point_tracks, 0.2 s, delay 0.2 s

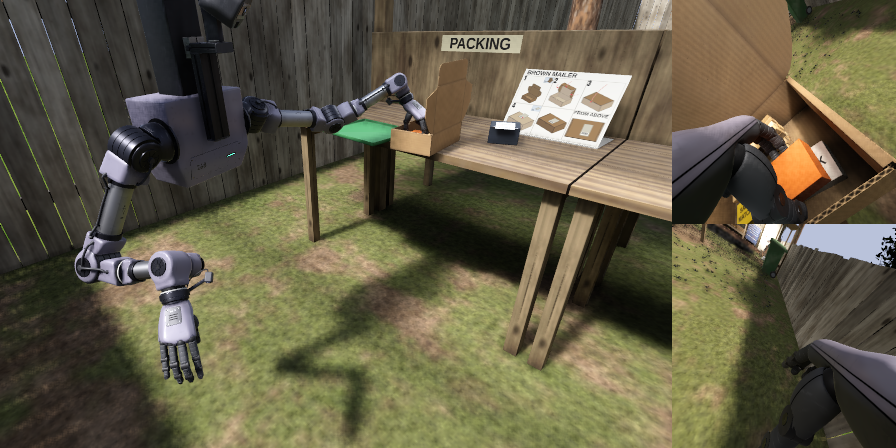R -331 312 871, 9 89 45, 29 41 -87, 96, tips 15 -12 123, 26 105 124, 5 106 125, -16 106 122, -40 102 103. L 341 -386 1587, 7 79 61, -77 -35 54, 62, tips 15 -7 124, 24 -83 125, 5 -83 126, -12 -43 56, -28 -40 51. Base. Camera 1332, -3 -88 -48
0: (180.8, 315.8, 0.818)
1: (196.0, 338.6, 0.922)
2: (193.9, 373.9, 0.821)
3: (0.015, -0.012, 0.123)
4: (0.026, 0.105, 0.124)
5: (0.005, 0.106, 0.125)
6: (-0.016, 0.106, 0.122)
7: (-0.040, 0.102, 0.103)
10: (416.0, 105.9, 1.514)
11: (405.9, 131.3, 1.608)
12: (422.7, 135.4, 1.565)
13: (0.015, -0.007, 0.124)
14: (0.024, -0.083, 0.125)
15: (0.005, -0.083, 0.126)
16: (-0.012, -0.043, 0.056)
17: (-0.028, -0.040, 0.051)
base: (0.000, 0.000, 0.000)

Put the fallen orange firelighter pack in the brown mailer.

0: (180.7, 315.9, 0.817)
1: (195.9, 338.7, 0.922)
2: (193.9, 374.0, 0.821)
10: (416.6, 97.5, 1.497)
11: (406.3, 123.7, 1.592)
12: (423.4, 127.6, 1.548)
14: (0.024, -0.085, 0.125)
15: (0.005, -0.084, 0.126)
16: (-0.012, -0.042, 0.057)
17: (-0.028, -0.040, 0.052)
